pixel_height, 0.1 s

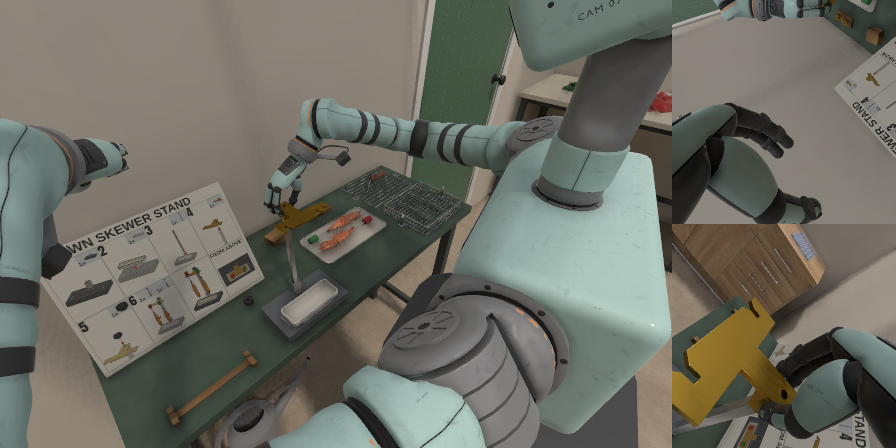R -117 424 580, -12 99 4, -73 -6 -68, 15, tips 12 26 104, 19 53 105, 5 53 105. L -320 209 356, -75 50 44, -50 0 -86, 49, tips 12 -8 104, 20 -70 105, 6 -70 105. Base. Camera 727, -1 63 78, 100 2 0

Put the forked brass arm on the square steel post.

R284209299500500500485t504526489i498484493m499488495 L080177519t500500500i500500500m500500500 B500500500
